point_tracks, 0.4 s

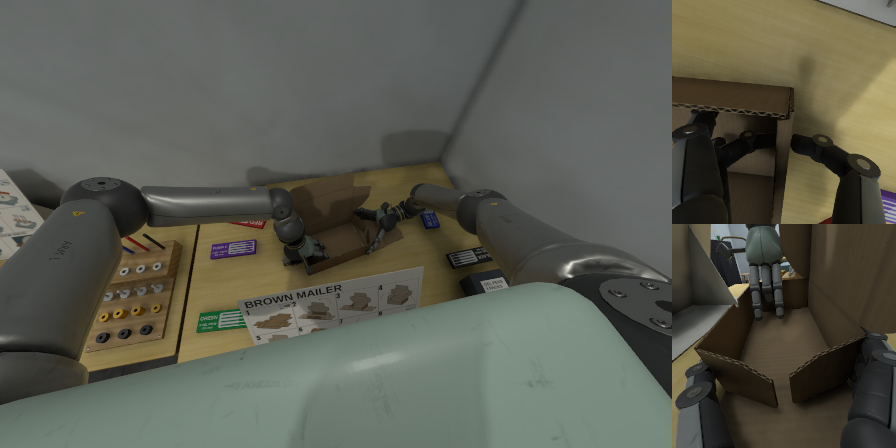R 80 31 823, -91 42 1, -36 -79 50, 126, tips 0 -85 139, 23 81 142, 0 81 142, -23 81 142. L -108 127 777, 6 51 86, -93 35 -14, 11, tips 0 16 125, 23 -78 145, 0 -13 128, -23 -78 145. Base. Head -12 58. Camera 1535, 0 -53 -85
0: (386.6, 217.6, 0.822)
1: (365.4, 248.2, 0.787)
2: (349.1, 216.0, 0.859)
3: (0.000, -0.085, 0.139)
4: (0.023, 0.081, 0.142)
5: (0.000, 0.081, 0.142)
6: (-0.023, 0.081, 0.142)
10: (296.8, 244.6, 0.674)
11: (299.7, 261.2, 0.775)
12: (308.3, 257.8, 0.779)
13: (0.000, 0.016, 0.125)
14: (0.023, -0.078, 0.145)
15: (0.000, -0.013, 0.128)
16: (-0.023, -0.078, 0.145)
base: (0.000, 0.000, 0.000)
head: (-0.207, 1.011)

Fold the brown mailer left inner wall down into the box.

0: (386.7, 217.7, 0.823)
1: (365.5, 248.2, 0.788)
2: (349.3, 216.0, 0.860)
3: (0.000, -0.057, 0.150)
4: (0.023, 0.067, 0.148)
5: (0.000, 0.065, 0.148)
6: (-0.023, 0.067, 0.148)
10: (294.0, 235.5, 0.626)
11: (292.9, 255.8, 0.723)
12: (306.7, 250.8, 0.732)
13: (0.000, 0.022, 0.129)
14: (0.023, -0.097, 0.133)
15: (0.000, -0.023, 0.131)
16: (-0.023, -0.097, 0.133)
